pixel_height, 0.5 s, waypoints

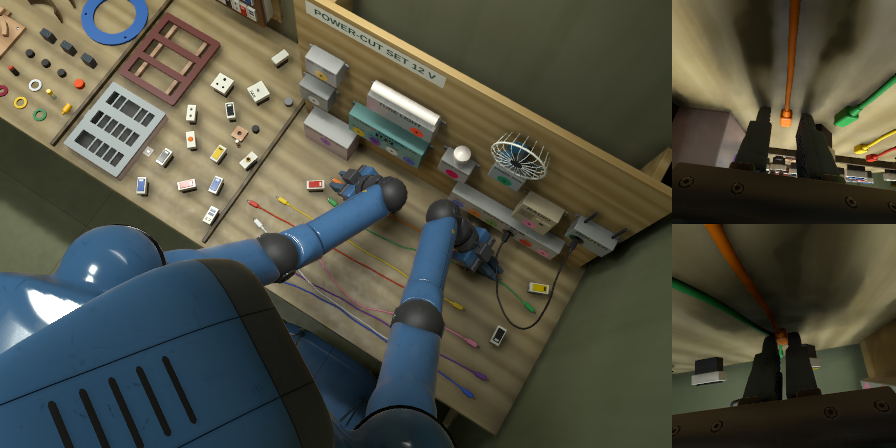R 363 1508 309, 62 65 -44, 58 0 82, 11. L -3 1510 541, -50 77 41, -64 0 -77, 28. Base. Camera 1530, -1 96 27, 100 1 0

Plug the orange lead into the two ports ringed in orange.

R493271022500500500489 L339181020501500500472 B500500500
